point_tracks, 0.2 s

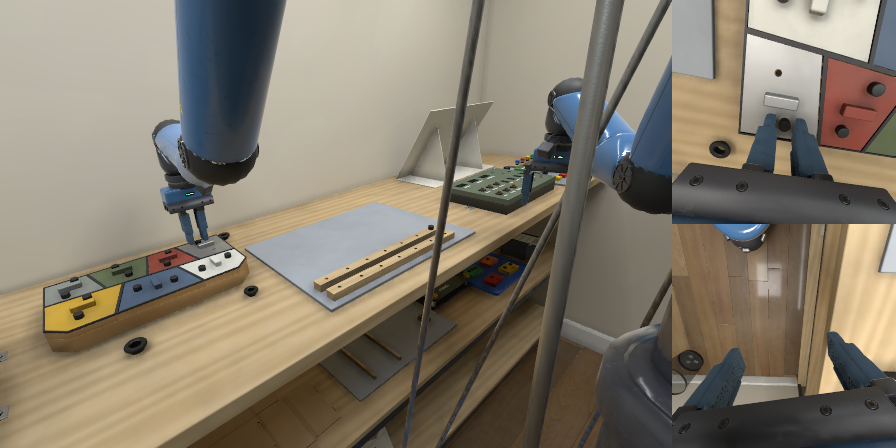R 488 -49 769, 6 92 38, -78 -19 60, 94. L -322 28 787, 6 92 38, -77 28 -57, 21. Base. Camera 364, -6 -92 -38
0: (560.3, 147.9, 0.724)
1: (580.8, 205.3, 0.735)
2: (522.4, 197.7, 0.803)
10: (184.0, 185.2, 0.741)
11: (187.0, 238.0, 0.775)
12: (204.6, 232.6, 0.798)
base: (0.000, 0.000, 0.000)

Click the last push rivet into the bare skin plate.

0: (560.3, 148.0, 0.724)
1: (580.9, 205.3, 0.735)
2: (522.5, 197.7, 0.803)
10: (188.5, 179.2, 0.737)
11: (189.3, 233.1, 0.768)
12: (210.8, 226.7, 0.796)
